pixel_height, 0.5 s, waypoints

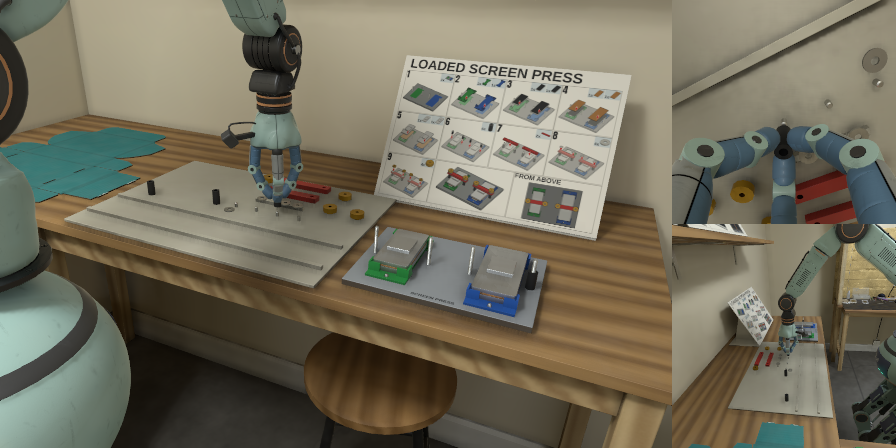R -98 368 916, 0 100 1, -17 -1 99, 9, tips 0 -12 146, 11 5 147, -12 7 147. Base. Camera 424, 1 42 91, 100 -3 0

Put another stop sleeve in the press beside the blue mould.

R276180076500500500491t500504498i494497497m507496497
